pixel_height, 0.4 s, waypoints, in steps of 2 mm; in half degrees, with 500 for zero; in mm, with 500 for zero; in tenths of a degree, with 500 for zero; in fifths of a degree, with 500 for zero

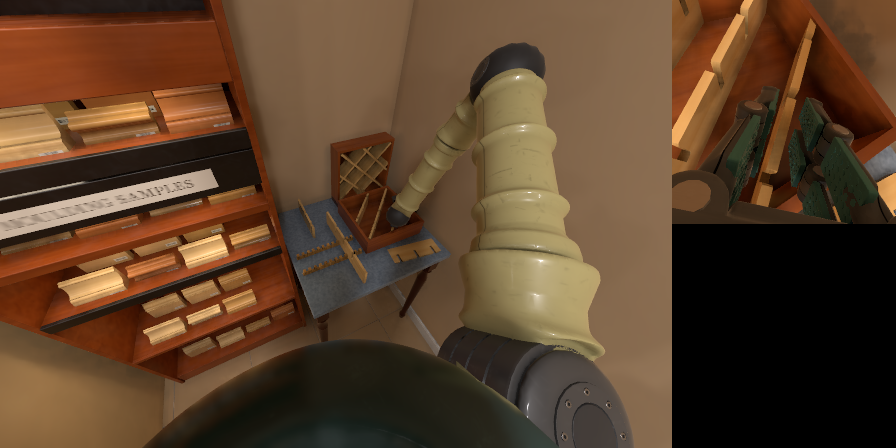R 280 746 759, 21 70 68, 96 0 -29, 22. Base. Head -25 46. Camera 1688, 0 72 69, 100 0 0

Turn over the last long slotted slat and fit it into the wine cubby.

R378234478503456499501 B500500500
